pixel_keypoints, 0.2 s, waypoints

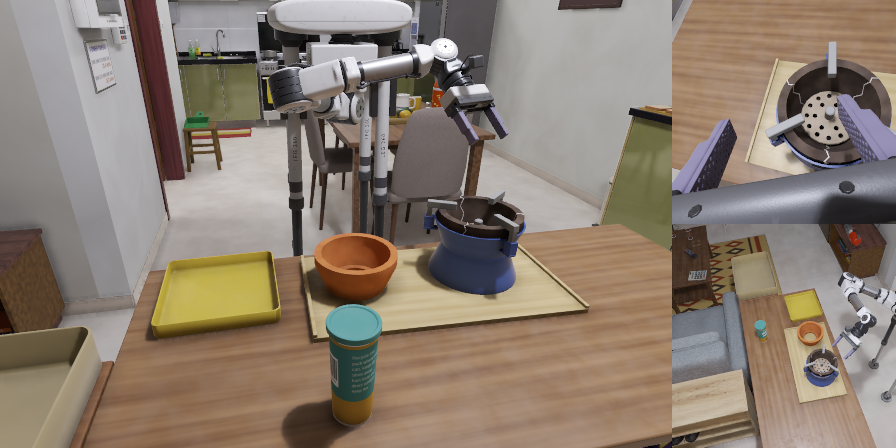R 334 -196 920, 39 88 -28, -85 23 -48, 88. Camera 533, 0 -90 -44

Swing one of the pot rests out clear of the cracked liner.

R626326501666384509641396504
